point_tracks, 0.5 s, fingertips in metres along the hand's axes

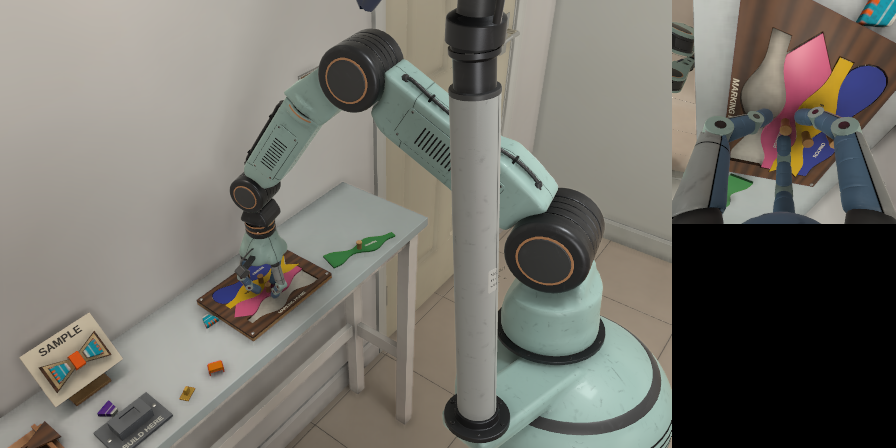R -143 131 1338, 3 80 60, -63 -45 63, 30, tips 0 -23 146, 20 11 146, -21 12 146. Base. Camera 927, -5 -80 -60
0: (261.5, 240.9, 1.265)
1: (274.0, 291.5, 1.322)
2: (260.6, 279.1, 1.353)
3 thumb: (0.000, -0.023, 0.146)
4 index: (0.020, 0.011, 0.146)
5 middle: (-0.021, 0.012, 0.146)
base: (0.000, 0.000, 0.000)

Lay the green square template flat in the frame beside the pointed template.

0: (261.0, 237.4, 1.260)
1: (274.4, 289.1, 1.314)
2: (259.3, 275.2, 1.350)
3 thumb: (0.000, -0.026, 0.146)
4 index: (0.023, 0.013, 0.146)
5 middle: (-0.023, 0.013, 0.146)
